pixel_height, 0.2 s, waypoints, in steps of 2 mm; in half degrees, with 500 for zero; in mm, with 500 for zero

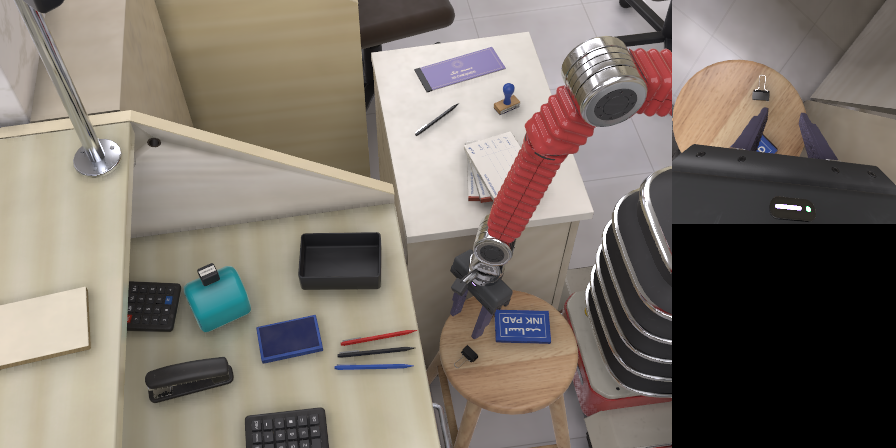R 152 1627 924, -16 98 -8, -58 -3 82, 58. Camera 2122, -6 80 59, 100 8 0

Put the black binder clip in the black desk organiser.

R467322249503501506500
